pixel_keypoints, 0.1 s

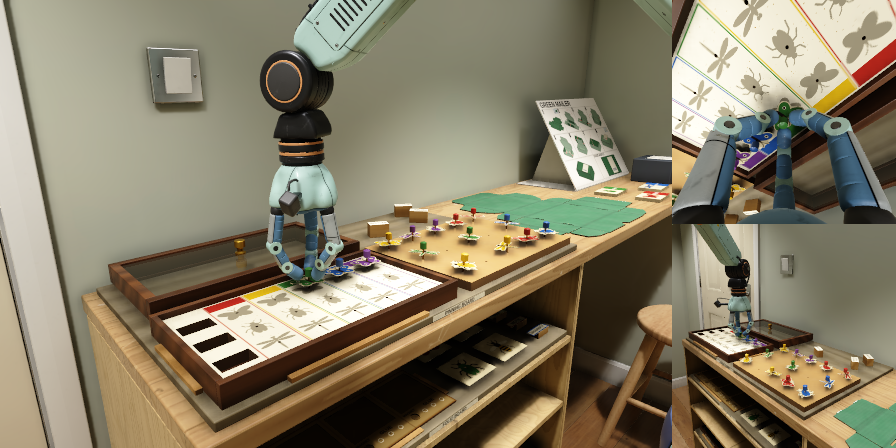R -39 62 647, 3 96 28, -80 -14 58, 15, tips 0 -16 146, 13 8 146, -14 8 147. Base. Camera 291, -3 -96 -27

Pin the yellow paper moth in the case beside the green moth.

R467437499482566497461558501t500499500i500500500m500500500
